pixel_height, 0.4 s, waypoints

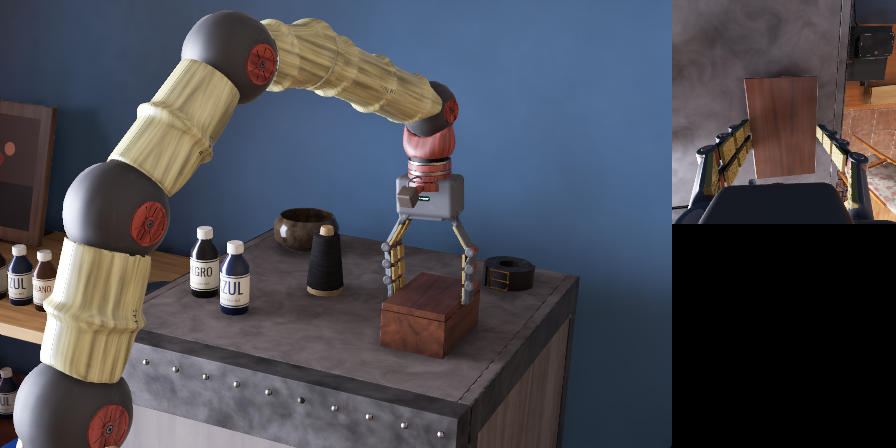R 167 579 1591, 7 100 -3, 90 -8 -43, 100. Camera 651, 1 29 96, 100 -4 0

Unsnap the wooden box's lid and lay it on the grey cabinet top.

R347270093501500503496
